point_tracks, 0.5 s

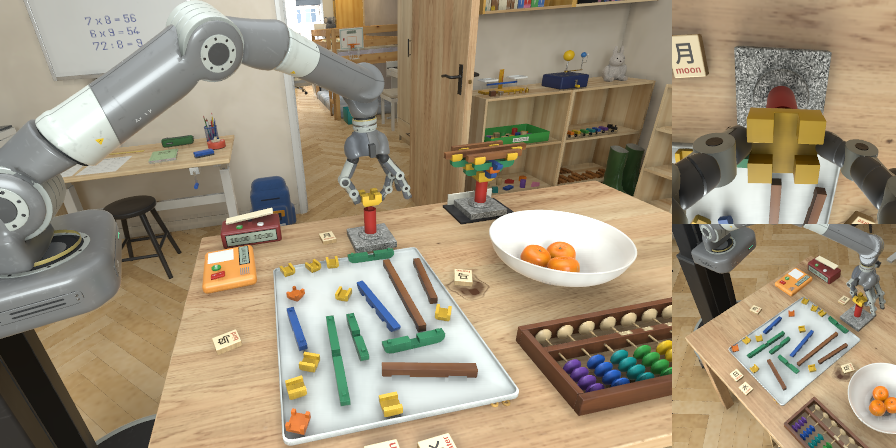R 90 -80 1050, 10 89 45, 98 -18 13, 46, tips 0 -36 176, 30 94 176, 0 34 178, -30 95 176. Base. Camera 552, -7 -89 -45
0: (365.5, 149.9, 0.996)
1: (356.5, 195.4, 1.046)
2: (380.2, 191.3, 1.055)
3: (0.000, -0.036, 0.176)
4: (0.030, 0.094, 0.176)
5: (0.000, 0.034, 0.178)
6: (-0.030, 0.095, 0.176)
base: (0.000, 0.000, 0.000)

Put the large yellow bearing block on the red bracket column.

0: (365.3, 152.3, 0.998)
1: (359.0, 197.1, 1.049)
2: (377.4, 193.9, 1.056)
3: (0.000, -0.020, 0.172)
5: (0.000, 0.009, 0.171)
